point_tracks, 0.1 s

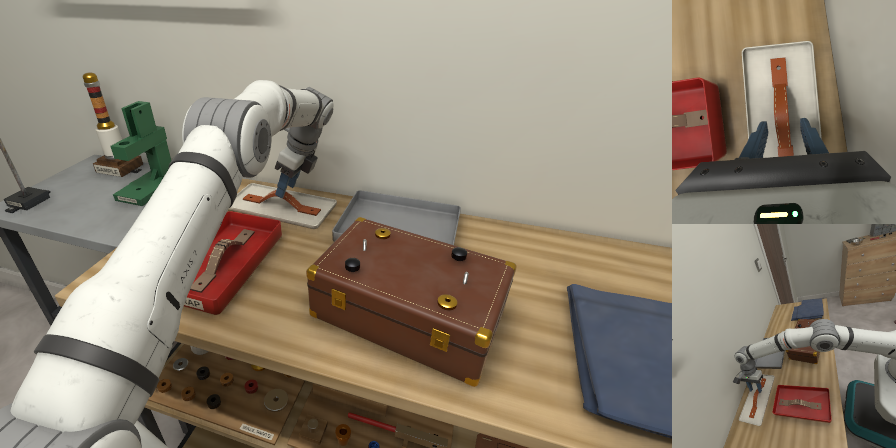R -123 -91 1033, -34 70 63, 39 -51 77, 46. Camera 1355, -1 -83 -56
0: (298.8, 146.7, 0.957)
1: (278.5, 192.2, 1.008)
2: (291.3, 180.3, 1.059)

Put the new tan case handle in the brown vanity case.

0: (298.1, 153.8, 0.966)
1: (277.9, 198.6, 1.017)
2: (290.6, 186.4, 1.068)
